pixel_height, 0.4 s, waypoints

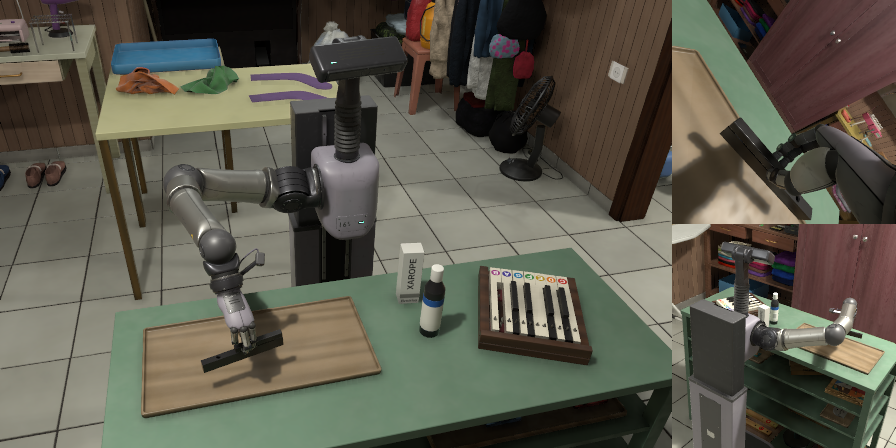R -167 845 841, 0 100 0, 43 0 -91, 8, tips 13 30 104, 20 50 105, 6 50 105, -8 36 47. Base. Camera 945, 1 55 83, 100 -2 0

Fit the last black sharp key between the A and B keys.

R266338114500501500492t502516494i498493498m499492497r500500500 B500500500
